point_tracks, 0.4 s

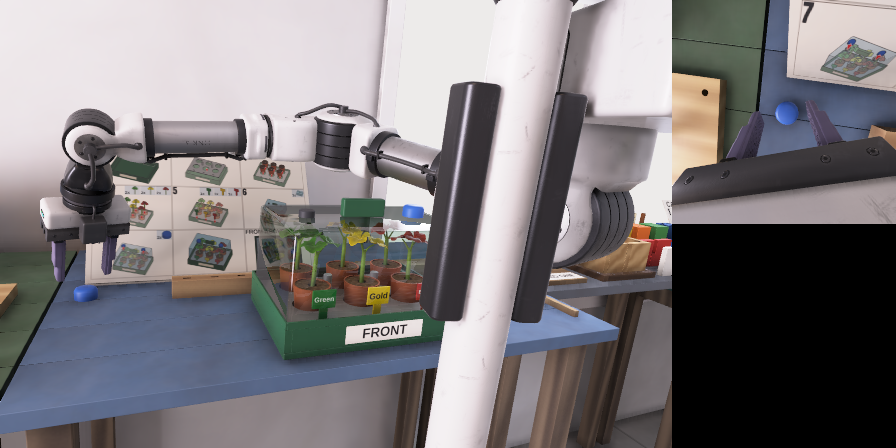R -401 71 713, -29 85 44, 74 -9 66, 56. Base. Camera 301, 8 -97 -21
0: (86.6, 202.1, 0.660)
1: (55.3, 271.4, 0.688)
2: (108.5, 264.0, 0.738)
base: (0.000, 0.000, 0.000)

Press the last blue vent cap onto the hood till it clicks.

0: (88.7, 224.1, 0.668)
1: (72.2, 289.3, 0.709)
2: (96.9, 285.3, 0.732)
